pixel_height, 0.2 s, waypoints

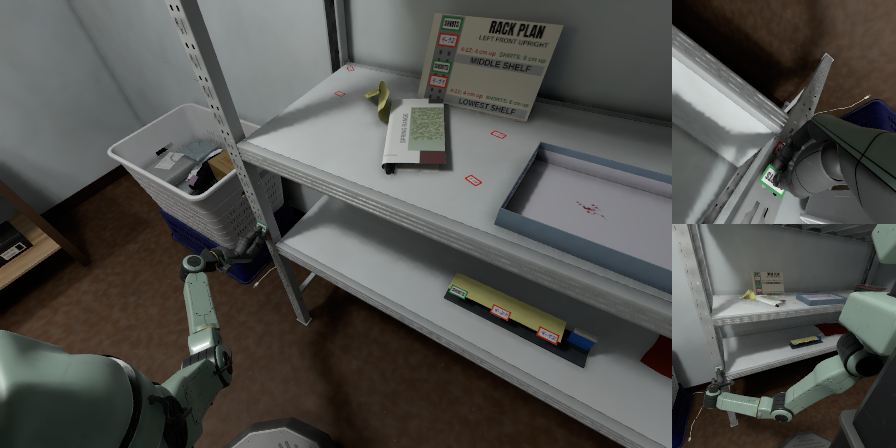R -371 883 784, 56 -22 80, 13 98 18, 0, tips 19 48 149, 31 67 151, 8 67 151, -13 52 68. Camera 962, -8 74 67, 99 11 0

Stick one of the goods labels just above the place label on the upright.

R259231077493500504499t501500499i499499500m500500499r500500500
